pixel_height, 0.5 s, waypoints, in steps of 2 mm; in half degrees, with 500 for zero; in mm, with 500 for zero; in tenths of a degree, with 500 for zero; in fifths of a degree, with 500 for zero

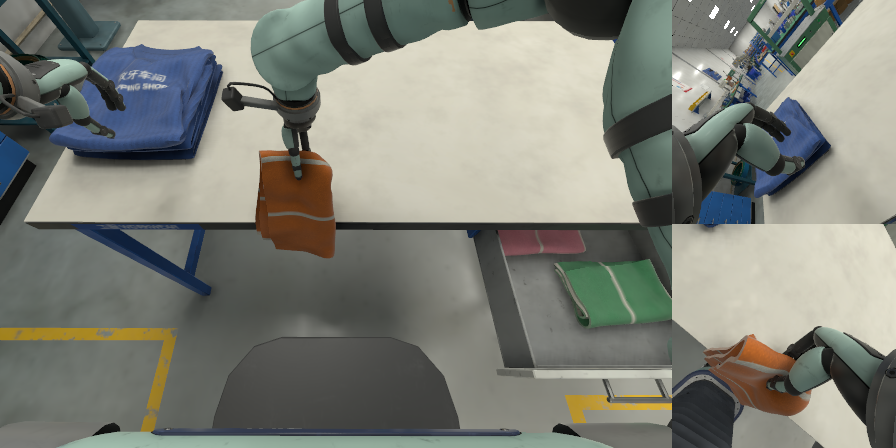R -67 400 312, 0 83 -55, 0 55 83, 9, tips 11 21 105, 19 43 106, 1 43 106. L -330 296 325, 0 99 17, 0 17 -99, 35, tips 13 -15 105, 17 -63 106, 3 -63 106. Base. Head 0 53. Camera 1298, 0 89 45, 100 0 0

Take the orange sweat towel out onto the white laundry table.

R301160430505500500491t504528491i497484493m503491495 L110116501500500500501i500500500m500500500 B500500500
